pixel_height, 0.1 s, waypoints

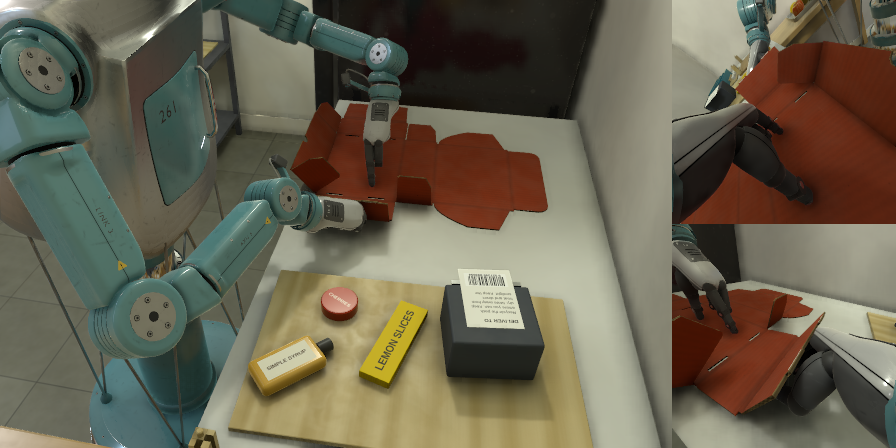R 8 674 834, 2 81 58, 100 -1 -2, 0, tips 17 39 106, 19 51 107, 6 43 69. L 75 660 1011, 1 100 -1, 12 1 99, 64, tips 13 7 124, 14 -99 126, 6 -44 68. Base. Camera 675, 0 63 78, 100 1 0

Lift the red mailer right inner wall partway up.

R342223000497500500500t500501499i500498499m500500500 L372171000499498501485t502496501i501501501m500500500 B500501500
